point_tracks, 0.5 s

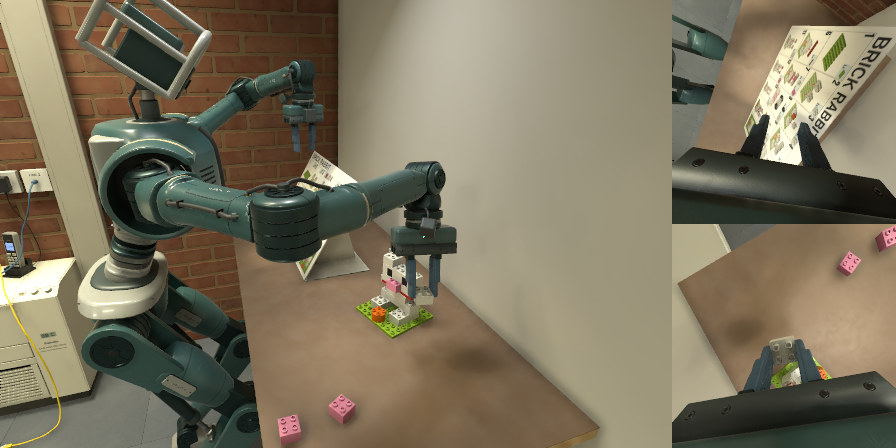R 163 125 680, 3 99 14, -100 4 -8, 30. L -95 -231 1085, 0 92 39, 83 -22 52, 40. Base. Camera 1287, 0 -92 -39
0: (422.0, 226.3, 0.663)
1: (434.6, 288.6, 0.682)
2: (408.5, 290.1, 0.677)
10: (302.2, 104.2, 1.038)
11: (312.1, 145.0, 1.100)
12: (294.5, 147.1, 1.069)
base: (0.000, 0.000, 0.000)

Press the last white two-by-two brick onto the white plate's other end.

0: (408.6, 214.9, 0.676)
1: (422.9, 270.9, 0.714)
2: (411.3, 278.5, 0.688)
